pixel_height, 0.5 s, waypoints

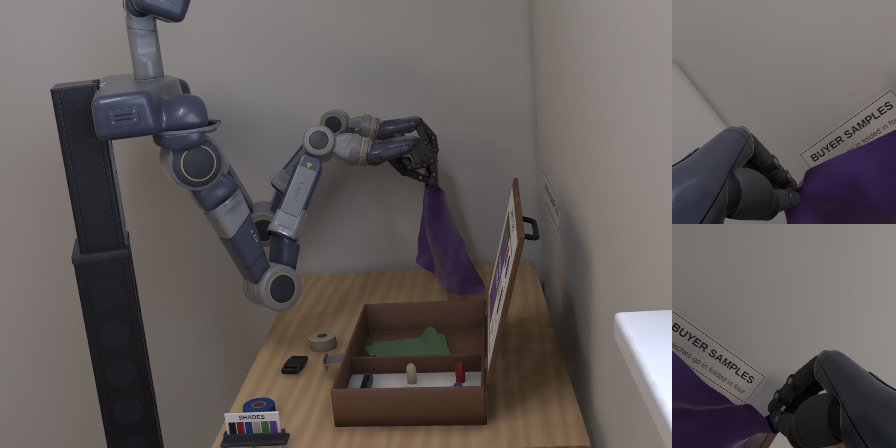R 153 386 1763, 62 78 -6, 78 -62 -8, 0, tips 16 43 123, 23 50 125, 4 47 125, -10 43 56, -22 42 51. L 181 387 2005, 62 78 -9, -77 62 11, 0, tips 15 -37 126, 19 -50 125, 4 -49 126, -13 -47 122, -28 -49 109. Base. Camera 696, -3 25 97, 99 10 0

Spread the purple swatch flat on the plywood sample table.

R427173319500503497500t501516493i498492497m501492495r500500500l501499501 L429151317499498497500t502471489i500510496m501507496r500499500l500500500 B500500500
